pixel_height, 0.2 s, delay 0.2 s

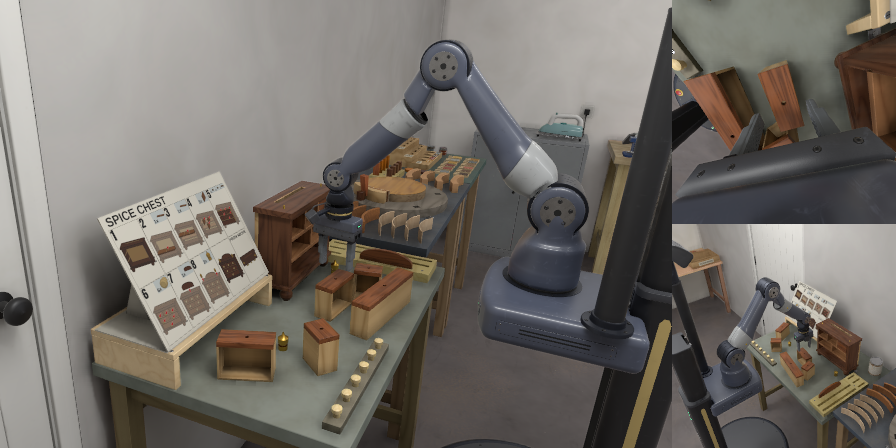R 28 547 1210, 0 100 1, -87 0 50, 64. Base. Camera 685, 2 35 94, 100 -5 0

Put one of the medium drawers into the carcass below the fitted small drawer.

R335262134499500500500 B500500500
